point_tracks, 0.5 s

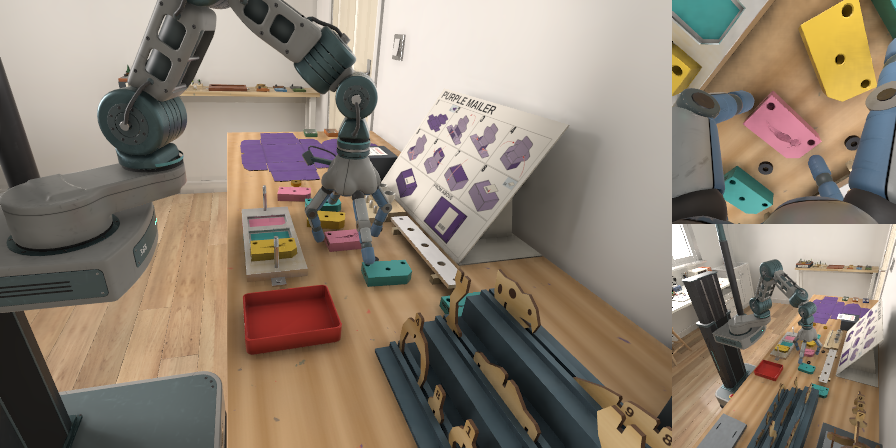R 23 15 749, -4 89 46, 97 -8 25, 95, tips 0 -57 158, 124 0 138, 0 57 158, -124 0 138. Base. Camera 1186, 5 -89 -46
0: (350.5, 173.8, 0.694)
1: (318.7, 233.1, 0.734)
2: (373.7, 228.1, 0.763)
3: (0.000, -0.057, 0.158)
4: (0.124, 0.000, 0.138)
5: (0.000, 0.057, 0.158)
6: (-0.124, 0.000, 0.138)
base: (0.000, 0.000, 0.000)

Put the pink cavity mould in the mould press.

0: (350.3, 175.9, 0.696)
1: (323.9, 234.4, 0.739)
2: (368.6, 230.3, 0.762)
3: (0.000, -0.045, 0.158)
4: (0.127, 0.000, 0.135)
5: (0.000, 0.045, 0.158)
6: (-0.126, 0.000, 0.135)
